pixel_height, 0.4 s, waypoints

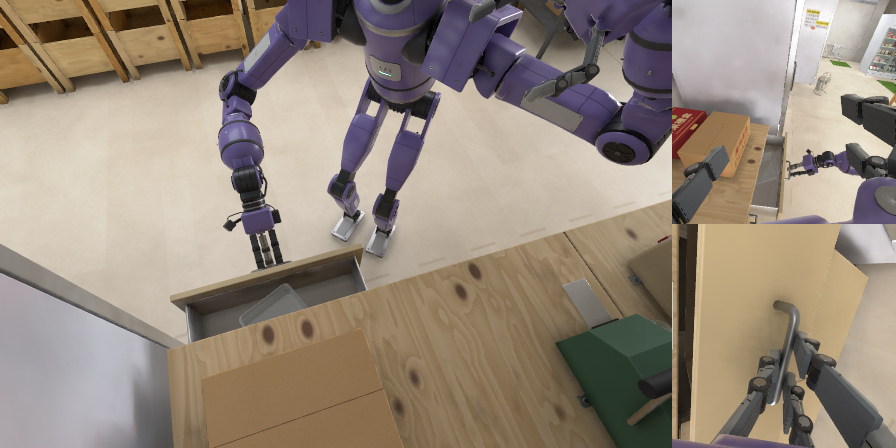R -174 931 392, 23 64 -74, -20 77 61, 11. L 210 269 406, -89 34 -30, -41 -32 85, 128. Camera 1001, 1 87 49, 100 -1 0

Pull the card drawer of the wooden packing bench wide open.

R261229070501500500489 L500047732500500500500
